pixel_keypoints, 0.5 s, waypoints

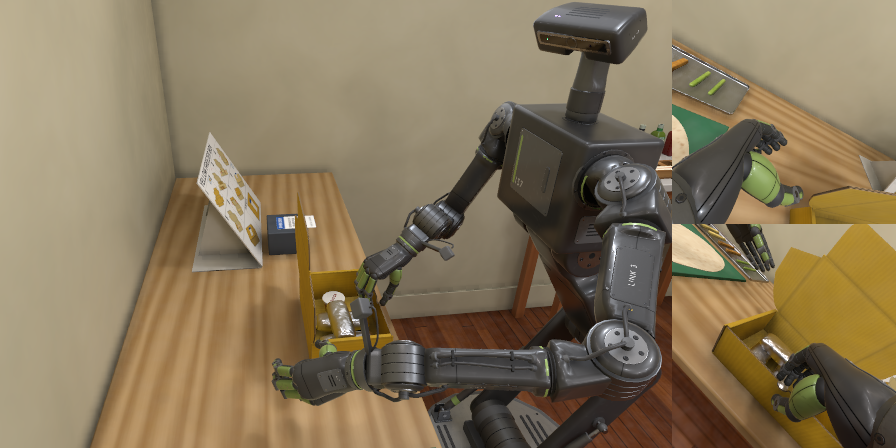R 93 179 1149, -18 90 40, -89 2 -45, 20, tips 15 29 124, 21 64 125, 4 64 125, -13 64 122, -28 67 109. L -63 232 875, -34 -3 94, 87 -40 30, 64, tips 15 -7 125, 21 -86 126, 4 -86 125, -12 -86 122, -27 -88 109. Base. Camera 1565, 2 -88 -47

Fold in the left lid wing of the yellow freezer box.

R550551505543618501535619507t500508500i500490500m500490500r500488500l500490500 L461711541465667537420699535t500500500i500499500m500500500r500499500l500501500 B500500500
